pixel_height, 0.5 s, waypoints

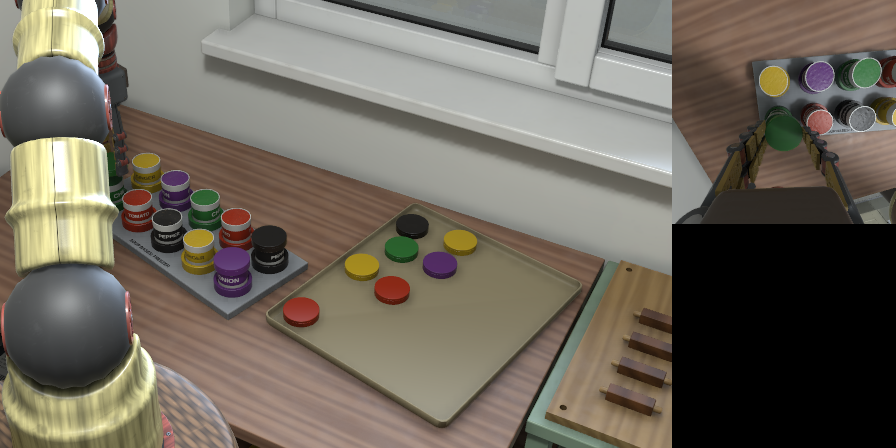R -375 996 1496, 1 100 -1, 70 -1 -71, 57. Base. Camera 1117, 1 60 80, 100 -2 0

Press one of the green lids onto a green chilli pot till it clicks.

R105164099501500501494 B500500500
